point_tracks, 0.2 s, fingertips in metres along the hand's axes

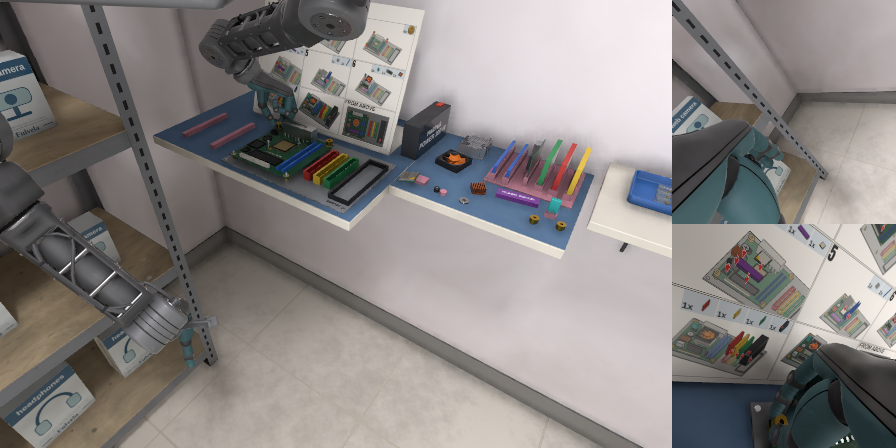R -143 -253 1005, 0 77 64, 94 -22 27, 6, tips 16 36 124, 24 57 125, 6 59 125, -10 41 58. L -309 241 852, -1 77 64, 34 60 -72, 96, tips 15 12 123, 21 -106 124, 4 -106 125, -13 -107 122. Camera 1364, 0 -77 -64
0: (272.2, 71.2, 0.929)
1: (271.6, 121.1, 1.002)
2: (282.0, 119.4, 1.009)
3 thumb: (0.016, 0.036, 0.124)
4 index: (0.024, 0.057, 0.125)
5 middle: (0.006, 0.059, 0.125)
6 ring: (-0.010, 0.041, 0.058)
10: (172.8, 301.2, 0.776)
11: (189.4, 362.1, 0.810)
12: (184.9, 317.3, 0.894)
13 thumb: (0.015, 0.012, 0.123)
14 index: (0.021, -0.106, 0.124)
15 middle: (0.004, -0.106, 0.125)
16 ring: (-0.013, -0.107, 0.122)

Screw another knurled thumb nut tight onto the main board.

0: (272.7, 71.5, 0.928)
1: (271.4, 122.1, 0.998)
2: (283.1, 119.0, 1.011)
3 thumb: (0.015, 0.033, 0.124)
4 index: (0.025, 0.060, 0.125)
5 middle: (0.006, 0.063, 0.125)
6 ring: (-0.010, 0.040, 0.058)
10: (173.0, 301.5, 0.775)
11: (189.6, 362.5, 0.809)
12: (185.1, 317.7, 0.893)
